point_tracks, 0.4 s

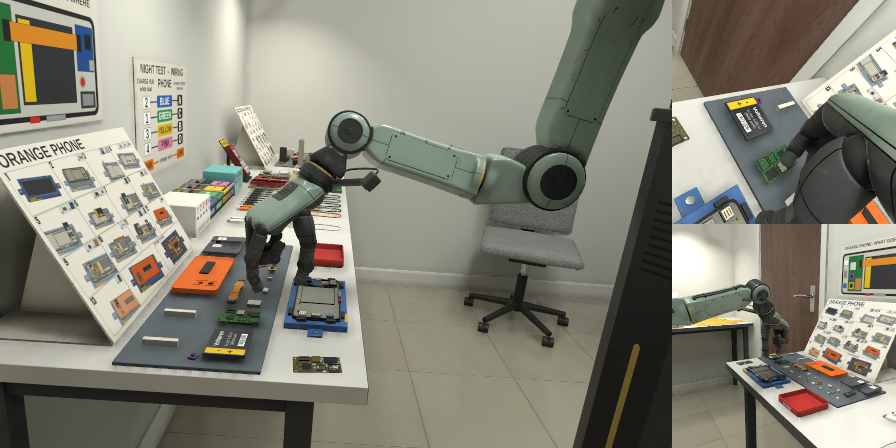R -94 89 768, -7 96 27, -87 8 -49, 36, tips 20 16 149, 20 91 150, 8 52 89, -13 48 79. Base. Camera 376, 8 -96 -27
0: (279.6, 206.2, 0.735)
1: (292.7, 275.6, 0.782)
2: (260.3, 280.3, 0.754)
3: (0.020, 0.016, 0.149)
4: (0.020, 0.091, 0.150)
5: (0.008, 0.052, 0.089)
6: (-0.013, 0.048, 0.079)
base: (0.000, 0.000, 0.000)

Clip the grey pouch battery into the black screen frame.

0: (261.3, 211.5, 0.696)
1: (274.5, 285.9, 0.737)
2: (242.4, 287.8, 0.721)
3: (0.020, 0.022, 0.149)
4: (0.019, 0.089, 0.150)
5: (0.008, 0.052, 0.090)
6: (-0.013, 0.048, 0.080)
